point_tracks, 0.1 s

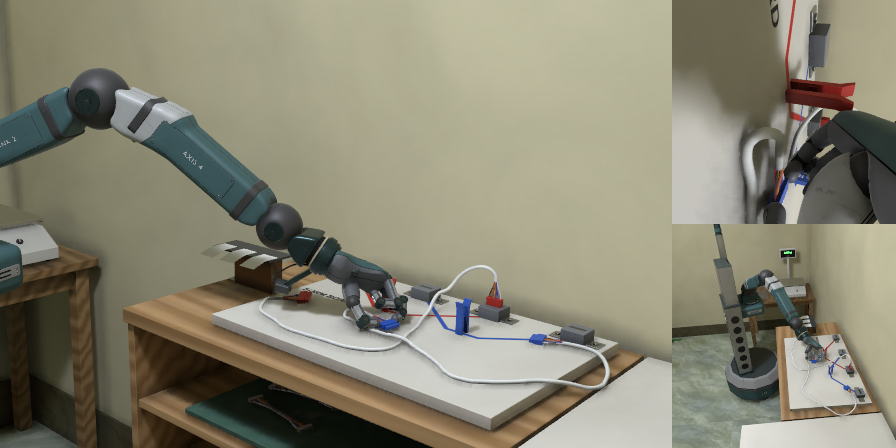R 85 161 1369, 42 79 -45, 83 -14 54, 13, tips 18 26 107, 17 65 109, 7 44 64. Base. Camera 505, 2 -97 -24
0: (356.0, 263.2, 1.423)
1: (380.3, 326.6, 1.360)
2: (397.0, 322.4, 1.377)
3: (0.018, 0.026, 0.107)
4: (0.017, 0.065, 0.109)
5: (0.007, 0.044, 0.064)
base: (0.000, 0.000, 0.000)

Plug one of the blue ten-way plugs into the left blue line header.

0: (357.8, 264.7, 1.425)
1: (385.5, 327.1, 1.366)
2: (395.6, 324.6, 1.377)
3: (0.017, 0.030, 0.105)
4: (0.018, 0.058, 0.106)
5: (0.007, 0.045, 0.063)
